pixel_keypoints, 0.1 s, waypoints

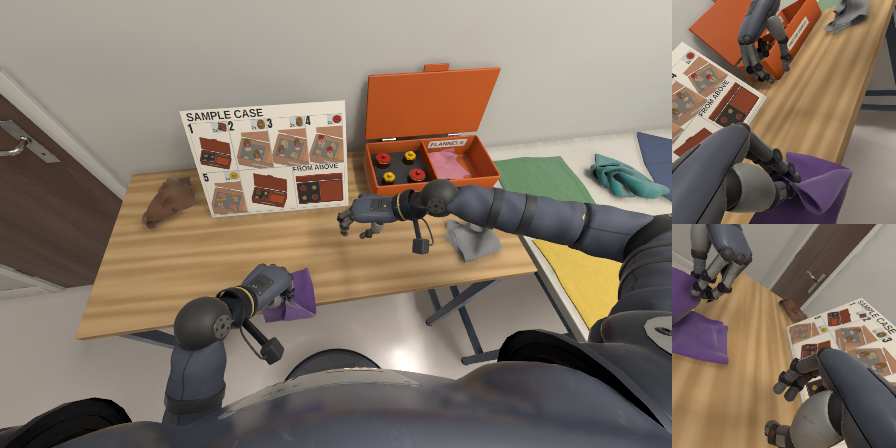R 47 20 650, -26 46 85, -94 -31 -12, 28, tips 15 25 124, 24 69 125, 6 69 125, -10 40 66, -22 39 59. L -113 160 580, 5 48 88, -51 77 -39, 0, tips 14 -41 125, 25 -49 125, 6 -52 126, -10 -43 56, -22 -42 51. Base. Head -8 58. Camera 1525, 0 -53 -85

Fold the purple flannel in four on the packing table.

R536474501529515502508505499t500499500i500500500m500500500r500500499l501500499 L439564530446605509450595514t508454473i492522488m498522486r500500500l501502501 B500500500 E500497
